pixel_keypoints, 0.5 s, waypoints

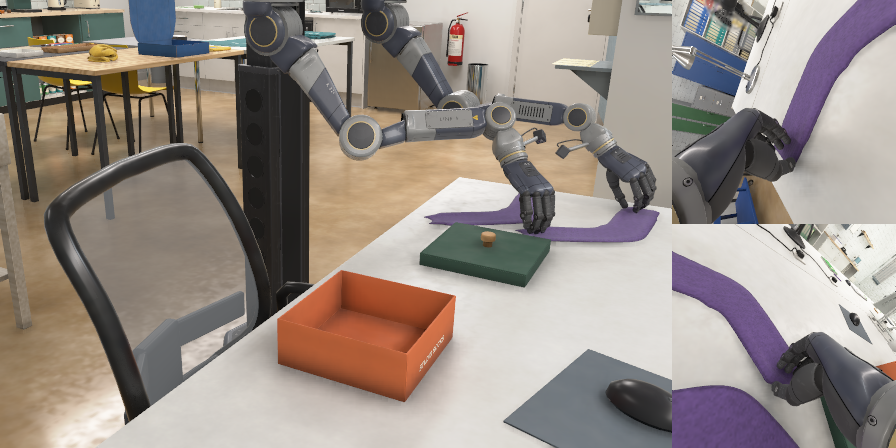R 423 2 1448, 2 95 30, 48 25 -84, 21, tips 15 28 125, 21 64 126, 4 65 125, -12 64 122, -28 67 109. L 688 -45 1587, 33 85 40, -48 -21 85, 20, tips 14 -29 125, 21 -65 125, 4 -64 125, -12 -64 122, -28 -67 109. Base. Camera 504, 2 -94 -34

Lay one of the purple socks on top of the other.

R700420500692500495700504505t500510499i500489499m500493500r500490500l500491500 L783404501787471496796473506t502489500i500509500m500509500r500509500l500509500 B500500500
